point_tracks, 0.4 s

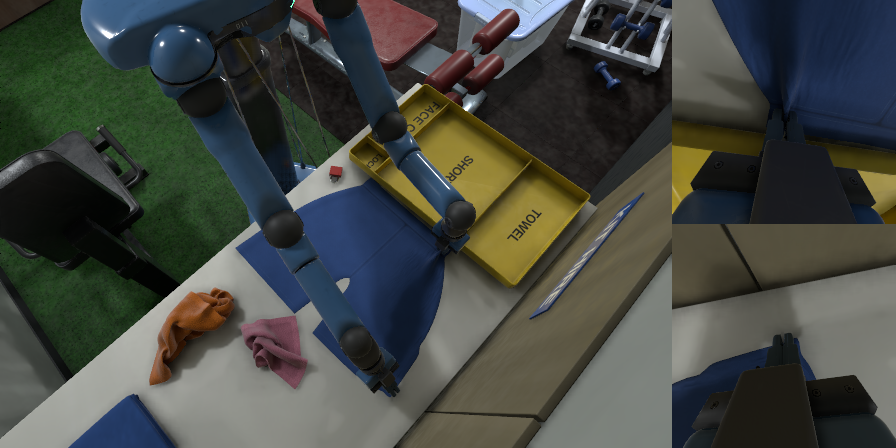R 149 436 1098, 46 71 53, -71 65 -26, 4. L 326 72 1256, 5 41 91, -70 -63 32, 9. Base. Camera 1206, -4 -41 -91
0: (372.9, 363.8, 1.034)
1: (394.4, 384.7, 1.101)
2: (388.4, 391.4, 1.095)
10: (450.9, 231.0, 1.147)
11: (438.9, 243.6, 1.261)
12: (446.4, 249.7, 1.252)
base: (0.000, 0.000, 0.000)

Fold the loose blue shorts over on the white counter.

0: (374.9, 362.2, 1.039)
1: (396.1, 382.6, 1.107)
2: (389.9, 389.5, 1.100)
10: (448.8, 229.9, 1.155)
11: (437.2, 242.7, 1.268)
12: (443.7, 248.1, 1.260)
